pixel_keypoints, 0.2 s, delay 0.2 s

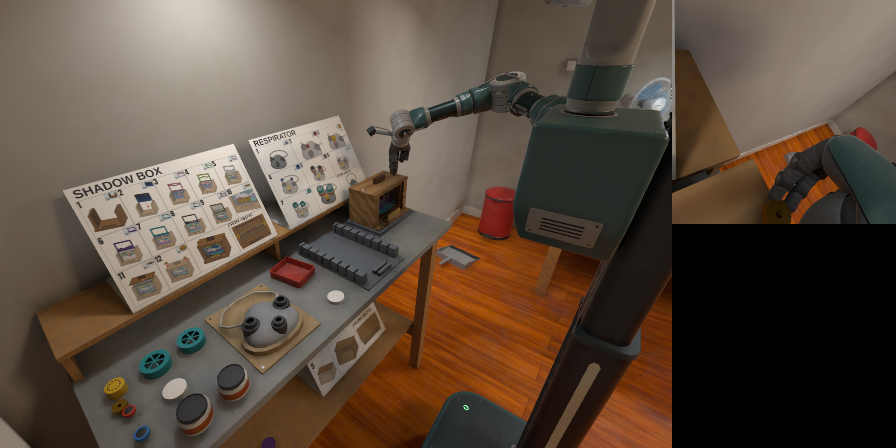R 222 -207 1231, 3 87 49, 15 -49 86, 17, tips 14 30 124, 24 63 125, 6 63 124, -10 43 56, -22 42 51. Base. Camera 1447, -4 -87 -50

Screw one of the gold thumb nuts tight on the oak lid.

R558372500556422496556415504t496497500i500502500m500504500r500500500l500500501
